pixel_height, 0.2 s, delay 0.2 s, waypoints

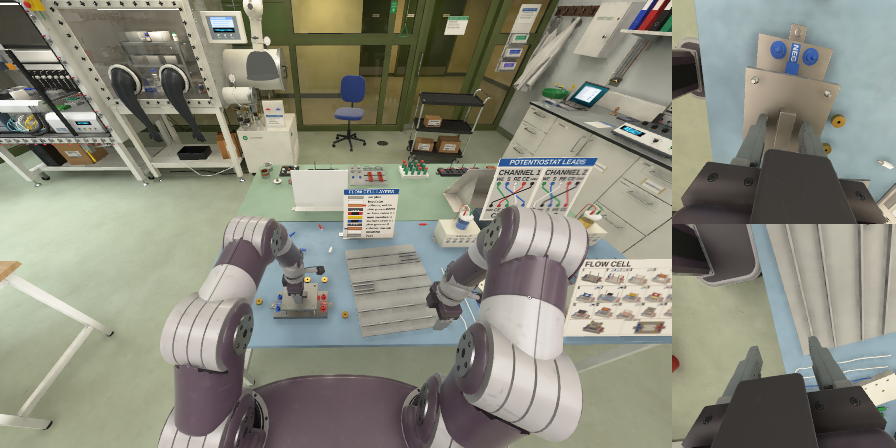R 311 695 313, 0 100 1, -1 -1 100, 64. L -138 776 430, 0 100 1, -1 -1 100, 44. Base. Camera 868, 0 69 72, 100 0 0

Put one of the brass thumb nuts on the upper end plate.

R434314174500500501500 L298291107500520500500 B500500500
